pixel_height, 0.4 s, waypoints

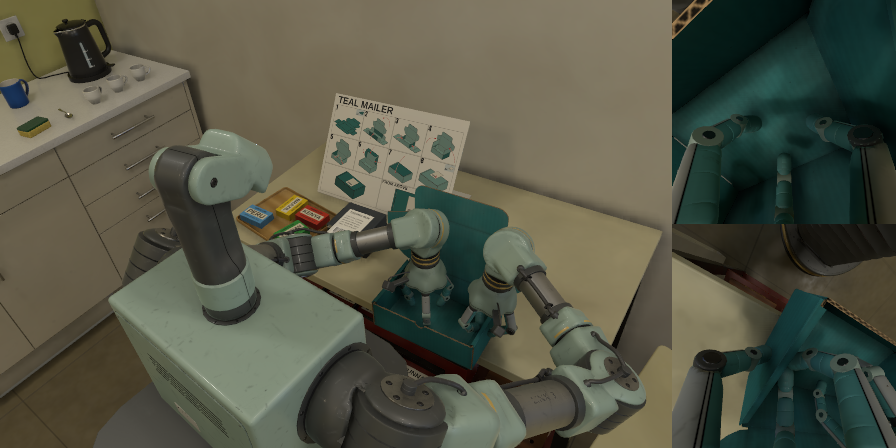R 209 898 721, -13 99 9, -79 -16 59, 15, tips 0 -23 142, 9 7 137, -10 8 138. L 108 933 816, 1 100 0, -79 1 61, 56, tips 0 37 147, 30 -20 146, -31 -17 147. Base. Camera 951, -7 63 77, 99 11 0

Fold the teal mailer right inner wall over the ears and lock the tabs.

R480331037497500496485t500515496i494493499m506494499 L423310007500500502501t500499500i506506502m499499501 B500500500
